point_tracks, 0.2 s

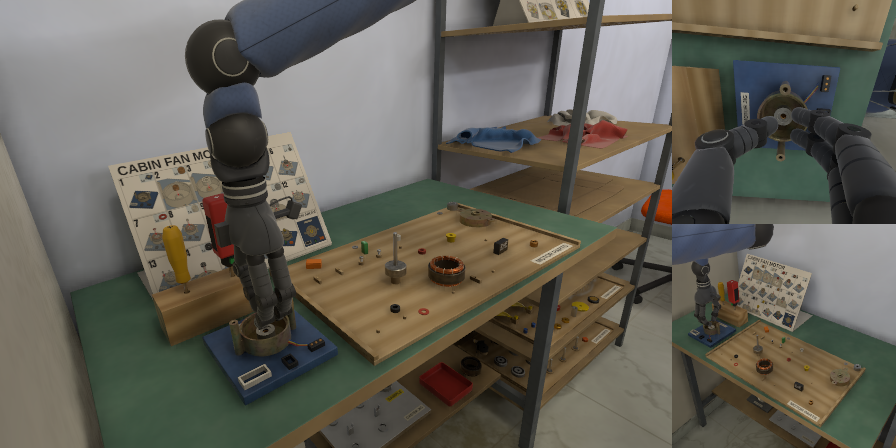R -114 128 638, 6 92 40, 59 29 -75, 16, tips 0 -19 177, 15 19 178, -15 20 179. Base. Camera 445, -7 -92 -39
0: (251.4, 235.9, 0.590)
1: (256.9, 300.3, 0.652)
2: (267.4, 310.6, 0.624)
3: (0.000, -0.019, 0.177)
4: (0.015, 0.019, 0.178)
5: (-0.015, 0.020, 0.179)
base: (0.000, 0.000, 0.000)

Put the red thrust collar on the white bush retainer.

0: (254.5, 219.3, 0.587)
1: (259.9, 285.6, 0.648)
2: (270.2, 295.0, 0.622)
4: (0.015, 0.018, 0.178)
5: (-0.015, 0.018, 0.178)
